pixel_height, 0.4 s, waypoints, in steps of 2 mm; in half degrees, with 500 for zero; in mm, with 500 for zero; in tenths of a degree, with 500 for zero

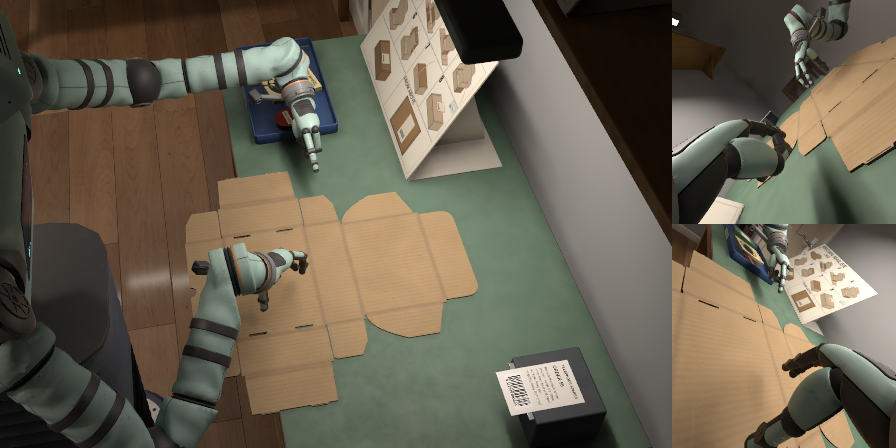R -105 1244 956, 7 99 8, 59 -11 80, 79, tips 13 -6 104, 18 85 106, 3 85 105. L -57 1261 1273, 17 89 -43, -35 46 82, 0, tips 27 -65 79, 25 -92 102, 5 -34 54. Base. Camera 2095, -1 75 66, 100 1 0

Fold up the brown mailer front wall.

R258274414491494508501t500499500i500500500 L315158418496503497500t500500500i500500500m500500501 B500500500
